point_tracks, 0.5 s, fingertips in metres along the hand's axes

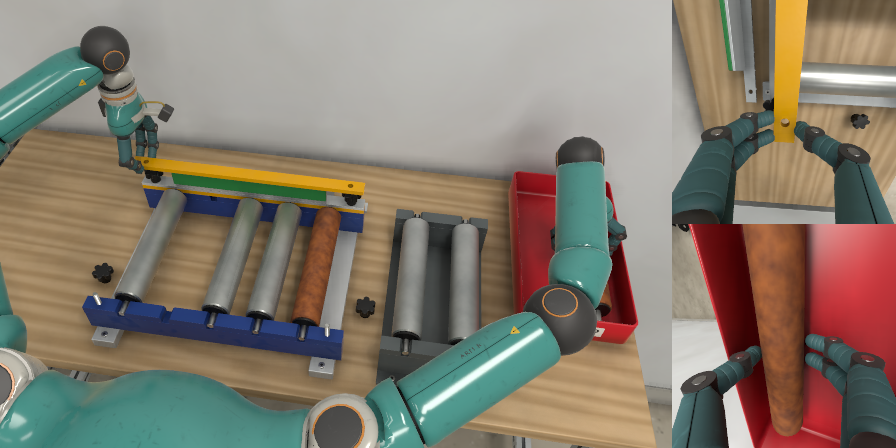R 468 51 1144, 33 66 67, -93 11 35, 47, tips 0 -33 145, 12 32 146, -12 32 146. L -357 -119 1133, 0 64 77, -16 76 -63, 18, tips 0 19 145, 12 -17 146, -12 -17 146. Base. Camera 920, 1 -67 -74
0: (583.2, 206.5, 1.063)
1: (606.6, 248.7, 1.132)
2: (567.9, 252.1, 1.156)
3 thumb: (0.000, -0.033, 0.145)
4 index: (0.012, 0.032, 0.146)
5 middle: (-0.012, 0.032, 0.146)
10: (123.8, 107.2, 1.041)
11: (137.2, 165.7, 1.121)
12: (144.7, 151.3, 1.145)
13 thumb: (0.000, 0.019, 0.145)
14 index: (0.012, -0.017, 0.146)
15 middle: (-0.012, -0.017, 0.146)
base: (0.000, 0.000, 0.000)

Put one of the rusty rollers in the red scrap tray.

0: (588.5, 194.8, 1.042)
1: (612.5, 238.6, 1.111)
2: (572.0, 242.3, 1.134)
3 thumb: (0.000, -0.032, 0.145)
10: (123.6, 107.0, 1.040)
11: (138.6, 162.6, 1.125)
12: (143.1, 153.8, 1.140)
13 thumb: (0.000, -0.002, 0.136)
14 index: (0.012, -0.001, 0.140)
15 middle: (-0.012, -0.003, 0.140)
